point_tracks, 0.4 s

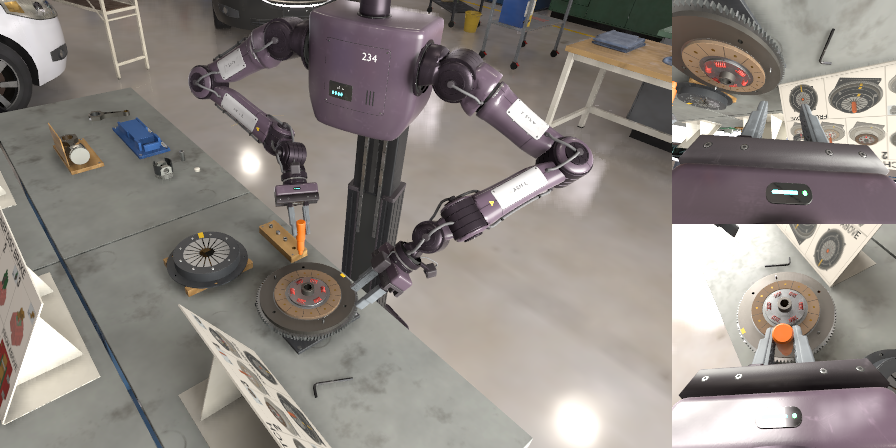R -91 17 1232, 14 98 -16, -97 10 -22, 23. L 52 157 1056, -70 63 34, 16 61 -78, 44. Base. Camera 951, 5 -79 -61
0: (294.3, 185.0, 1.251)
1: (308.1, 228.7, 1.237)
2: (291.8, 230.4, 1.227)
10: (398.6, 261.2, 1.015)
11: (361.3, 304.1, 1.032)
12: (355.5, 283.3, 1.081)
base: (0.000, 0.000, 0.000)

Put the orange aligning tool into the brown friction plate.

0: (300.1, 201.7, 1.179)
1: (310.3, 248.8, 1.162)
2: (302.3, 249.7, 1.157)
10: (398.7, 261.4, 1.015)
11: (361.4, 304.2, 1.032)
12: (355.6, 283.5, 1.081)
